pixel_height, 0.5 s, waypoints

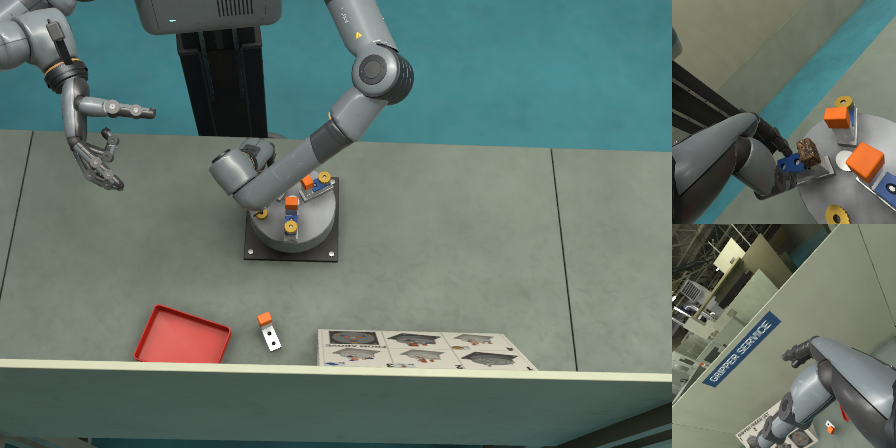R -266 1014 558, 92 22 -34, -39 27 -88, 96, tips 17 -13 122, 29 106 124, 6 107 125, -13 40 69. L -92 1477 756, 1 100 0, -28 0 -96, 10, tips 16 -27 123, 25 -64 125, 6 -45 63, -14 -43 56. Camera 1641, 4 92 40, 100 -5 0

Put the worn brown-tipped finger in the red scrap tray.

R167152547501462527464t500521502i498477501m500476500r500500499 L272161236494486504490t502489498i499511497m500500501r500500501
